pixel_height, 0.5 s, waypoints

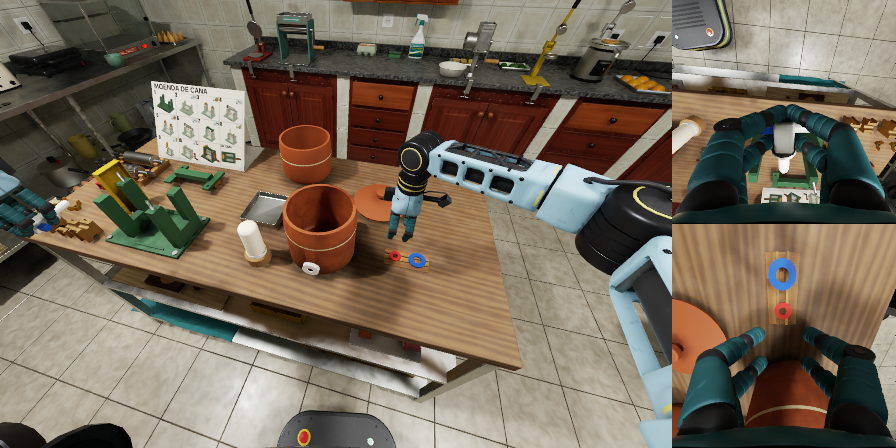R 164 476 413, 0 100 0, -23 0 -97, 38, tips 19 -27 131, 19 27 131, -19 27 131, -19 -28 131. L -582 351 310, 0 100 0, -99 0 17, 0, tips 19 8 127, 19 -4 126, -19 -16 130, -19 16 131. Base. Camera 612, 0 74 67, 100 0 0

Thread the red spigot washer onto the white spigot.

R389253015500501500501t500500500i500501501m500501501r500500500 L034224261t500495498i500509495m500521490r500478490 B500500500
